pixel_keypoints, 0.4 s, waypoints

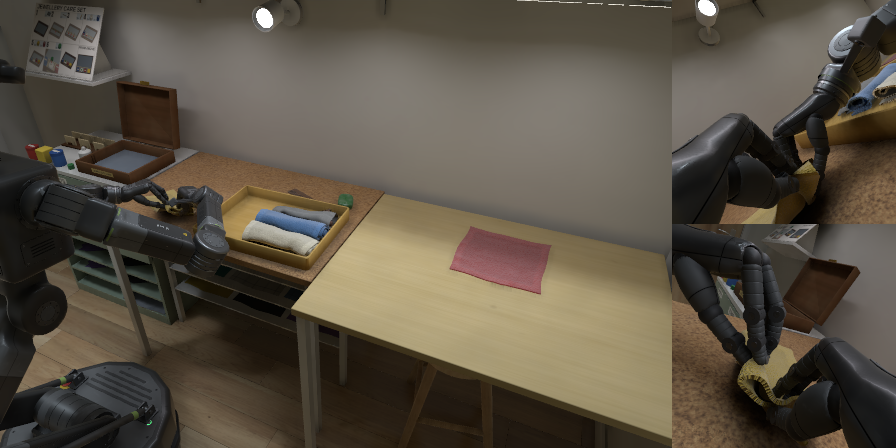R -543 -51 1620, -45 56 69, -41 -82 40, 6, tips 15 31 125, 20 52 126, 3 52 126, -13 48 122, -28 49 110. L -583 -71 1571, 65 46 61, -64 76 10, 0, tips 15 -37 126, 21 -53 126, 5 -51 127, -13 -47 122, -28 -49 109. Base. Camera 1602, -1 -84 -54

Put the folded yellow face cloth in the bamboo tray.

R353442497346477498345473496t502522492i499488495m501494497r500500500l500501500 L296441499t502478492i499512495m500508496r500499500l500500500
